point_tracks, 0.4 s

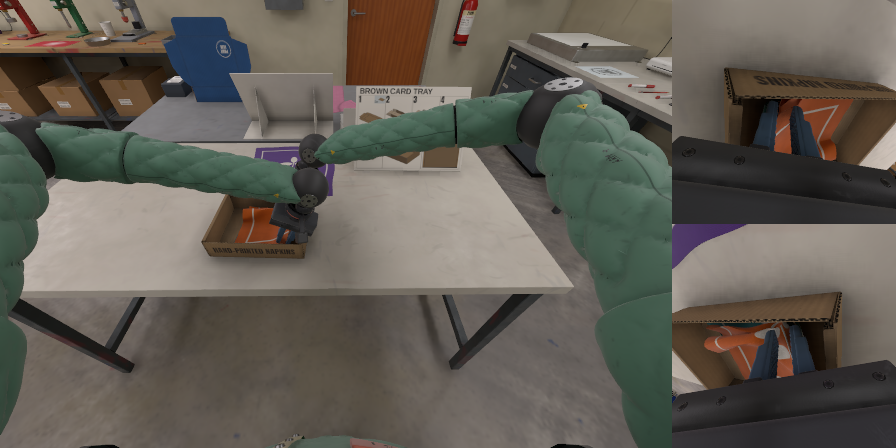R -139 -54 820, -40 67 62, 92 30 27, 16. L -144 43 723, -41 59 69, -91 -30 -28, 16. Base. Head 0 45. Camera 589, 0 -70 -71
0: (303.4, 176.0, 0.745)
1: (285.5, 204.0, 0.815)
2: (296.4, 207.6, 0.825)
10: (296.3, 211.6, 0.640)
11: (276.8, 236.5, 0.718)
12: (289.4, 240.3, 0.728)
base: (0.000, 0.000, 0.000)
head: (-0.001, 0.784)

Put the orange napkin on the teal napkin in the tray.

0: (305.6, 171.6, 0.736)
1: (285.3, 199.5, 0.804)
2: (300.0, 204.5, 0.817)
10: (298.2, 207.6, 0.628)
11: (276.3, 232.6, 0.705)
12: (293.1, 237.6, 0.719)
head: (-0.002, 0.782)
